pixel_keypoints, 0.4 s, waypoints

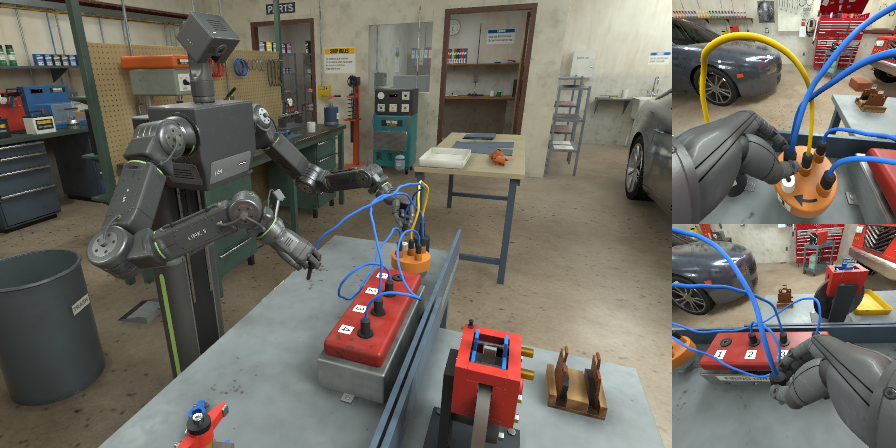R -58 84 988, 30 50 81, 77 39 -52, 11, tips 13 27 104, 20 51 106, 5 51 105, -8 36 47, -18 35 43. L 215 1 1318, 4 94 -34, -100 3 -3, 5, tips 14 -27 104, 15 -50 105, 5 -38 53, -9 -36 47, -18 -35 43. Base. Camera 647, -2 -94 -35

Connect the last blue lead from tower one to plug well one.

R455516500472550497477555503t501512496i499492497m500495498r500499500l501499501 L564450501564502501569502501t502480493i501517493m500501501r500501500l500501501 B500500500
